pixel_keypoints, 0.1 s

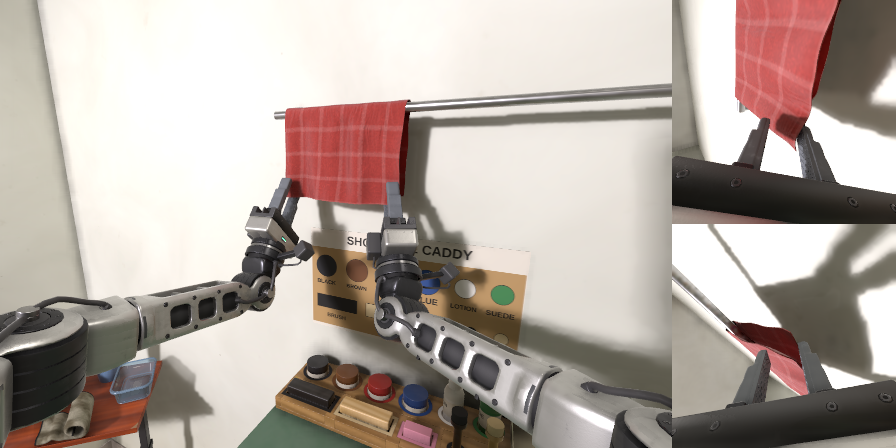R 95 -47 558, 1 -87 50, 2 50 87, 34. L -91 -65 640, 24 -86 45, 27 51 82, 34. Base. Head 14 12. Camera 1303, 0 -98 -21

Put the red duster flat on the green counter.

R558555496555446501552470492 L433530500457460496449438504 B500500500
